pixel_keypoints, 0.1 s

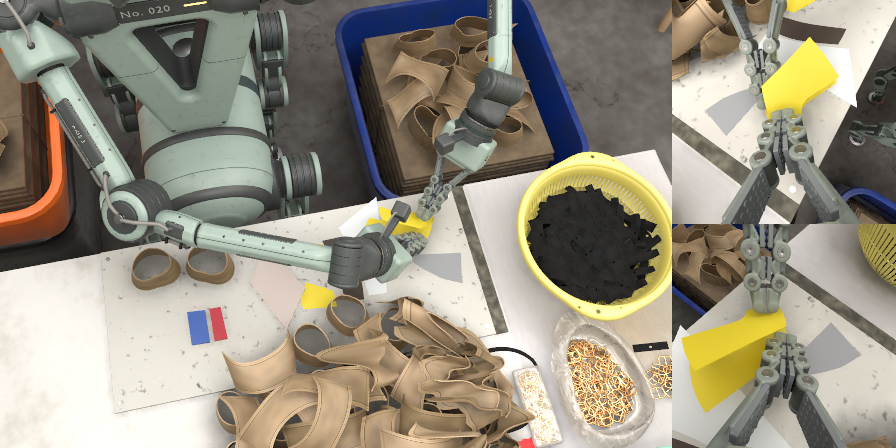R 140 32 1251, 52 -10 85, 64 71 -30, 0. L 157 -25 1250, -41 78 47, -79 -56 24, 0. Camera 1897, 2 -41 -91

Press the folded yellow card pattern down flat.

R548538497574518498584533497 L623393503584473503594483503
